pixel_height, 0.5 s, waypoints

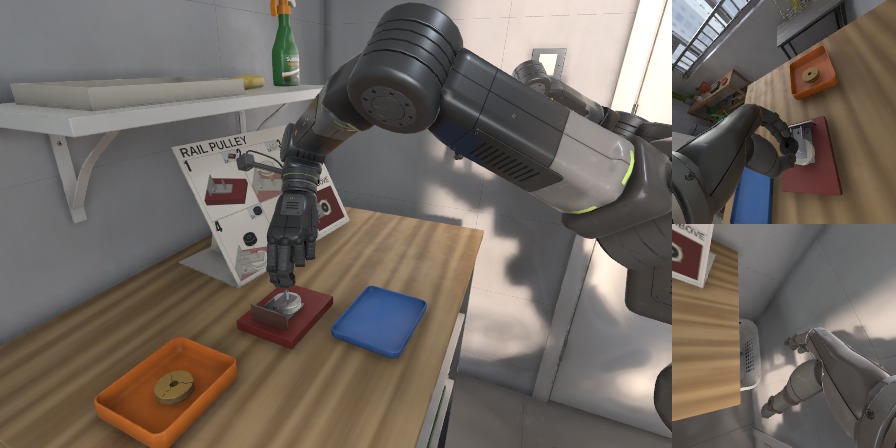R 366 234 991, 0 100 0, -52 0 86, 96, tips 15 -12 123, 21 106 124, 4 106 125, -13 107 122, -28 104 102. L -83 331 565, 0 100 0, 12 0 99, 24, tips 15 -27 124, 23 -67 125, 7 -67 124, -10 -43 56, -22 -42 51. Base. Camera 419, 0 39 92, 100 0 0

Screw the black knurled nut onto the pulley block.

R474159184500500500500 L285277078500500500485t501489497i499506498m500505498r500500500l501500500 B500500500
